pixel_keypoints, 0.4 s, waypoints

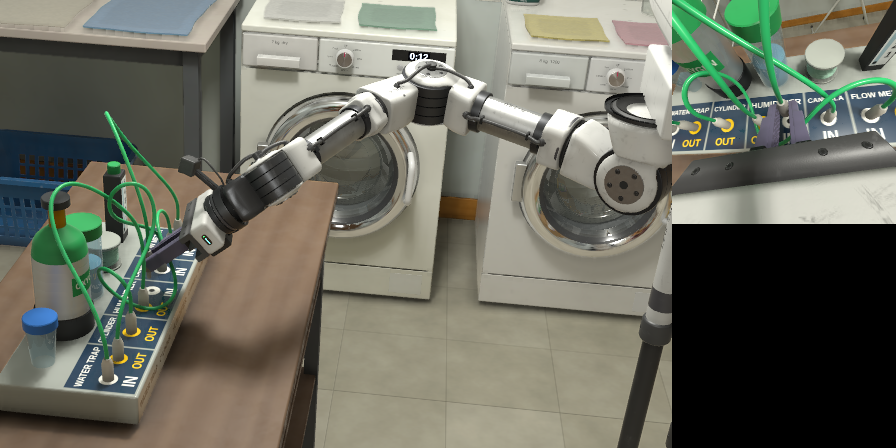R -270 51 1595, -81 52 27, -2 -48 88, 14. Base. Camera 1735, 5 -89 -46

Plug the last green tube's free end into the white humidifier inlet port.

R383503506320570509322560502 B500500500
